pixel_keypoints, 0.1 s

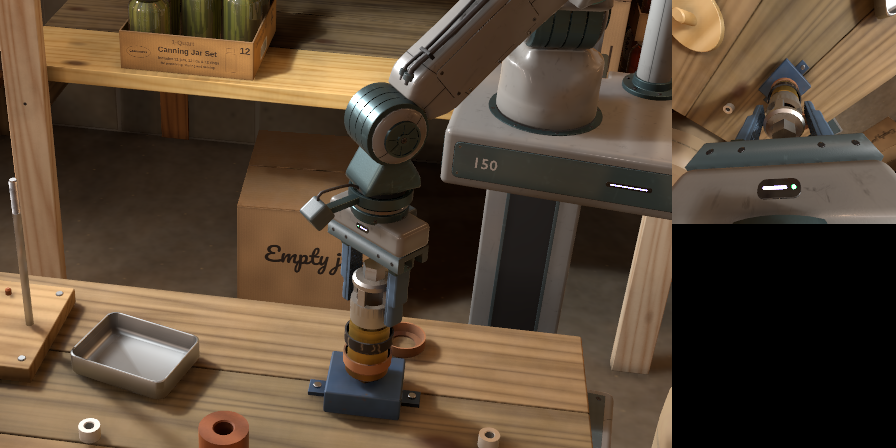R 41 87 1273, -5 86 52, -68 -41 61, 57. Base. Camera 879, 5 -85 -52

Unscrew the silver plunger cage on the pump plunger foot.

R542478500559636500512591500 B500500500
